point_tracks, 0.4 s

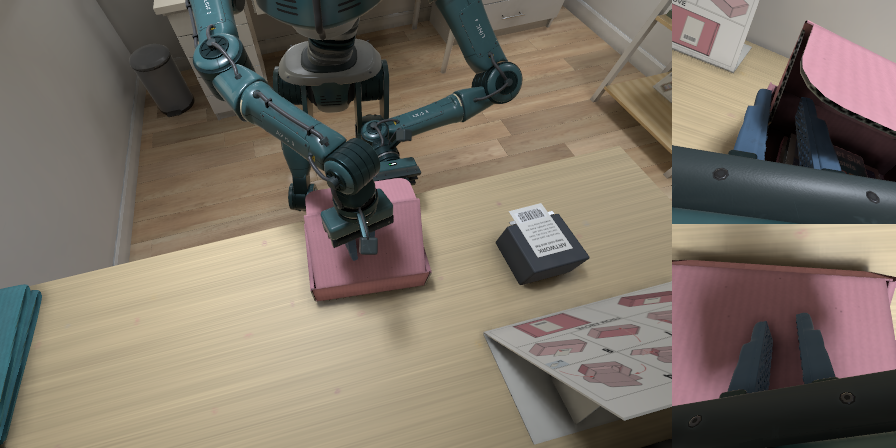R 47 48 615, 12 61 78, -91 38 -16, 22. L 148 -25 675, 27 86 -44, -96 19 -22, 22. Base. Camera 697, -7 -50 -86
0: (355.4, 207.2, 0.521)
1: (369.9, 244.3, 0.618)
2: (349.8, 253.0, 0.611)
10: (386.8, 165.4, 0.728)
11: (397.5, 212.6, 0.670)
12: (415.9, 208.8, 0.680)
base: (0.000, 0.000, 0.000)

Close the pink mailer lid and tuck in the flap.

0: (355.4, 207.5, 0.522)
1: (369.8, 244.4, 0.619)
2: (349.7, 253.2, 0.612)
10: (377.5, 149.3, 0.749)
11: (387.1, 193.6, 0.692)
12: (405.0, 190.2, 0.701)
